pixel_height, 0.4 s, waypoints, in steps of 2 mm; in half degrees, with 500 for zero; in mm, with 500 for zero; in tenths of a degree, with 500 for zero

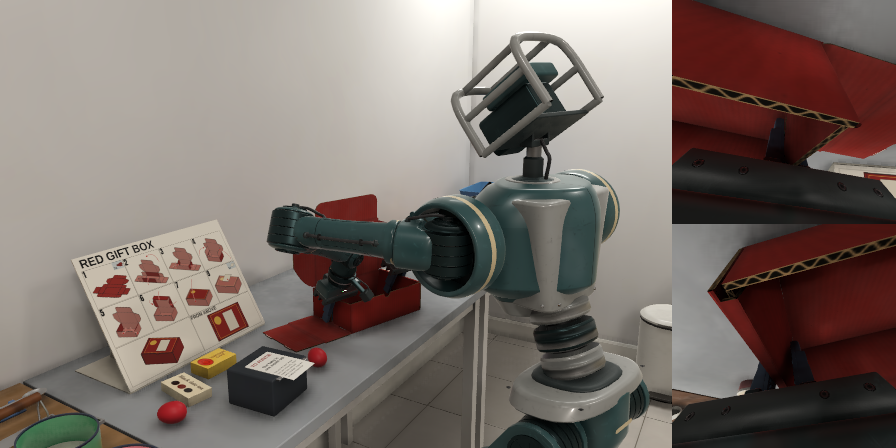R 144 570 1605, -30 90 31, -78 -4 -63, 20. L -34 592 1454, -27 91 32, -76 0 -65, 3. Base. Camera 1390, -1 23 97, 100 2 0

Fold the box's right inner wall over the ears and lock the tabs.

R392287408502500496480 L326320392498499501497 B500500500
